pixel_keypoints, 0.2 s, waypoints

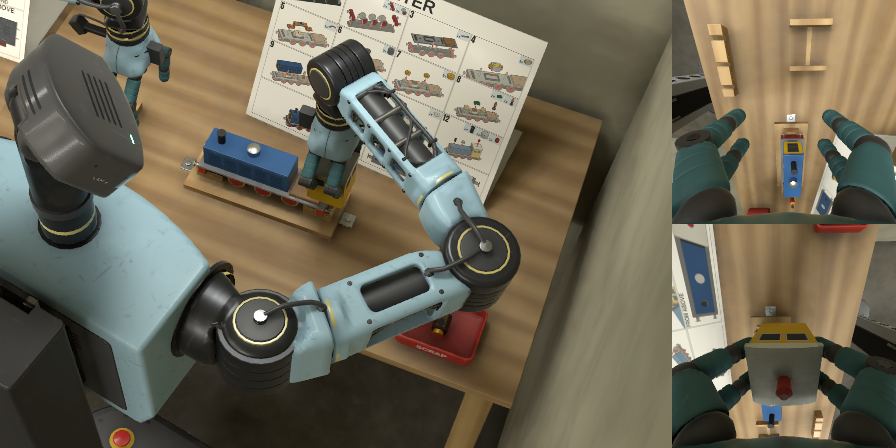R -5 -74 1595, -5 54 84, -36 77 -52, 49, tips 19 -33 121, 19 32 121, -19 32 120, -19 -33 121. L -293 -194 1634, -5 53 84, 38 -77 51, 80, tips 19 48 131, 19 -48 131, -19 -48 131, -19 48 131. Base. Camera 1459, 6 -54 -84

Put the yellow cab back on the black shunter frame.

R483313509486370506473410512t500523492i500464482m500464481r500536481 L294222500319267501285342499t500500500i500500500r500500500 B500500500
